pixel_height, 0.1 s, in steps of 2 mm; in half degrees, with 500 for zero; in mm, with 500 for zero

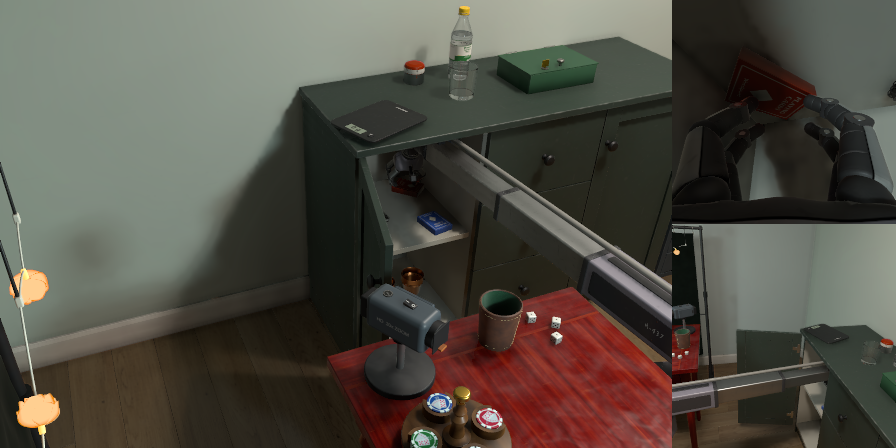R 215 1151 1992, -7 88 47, -99 0 -14, 49, tips 18 -35 147, 18 30 147, -18 33 147, -18 -33 147. Camera 1638, 0 56 83, 100 1 0

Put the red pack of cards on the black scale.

R401180243500508500501t500502500i500503501m500500500r500500500
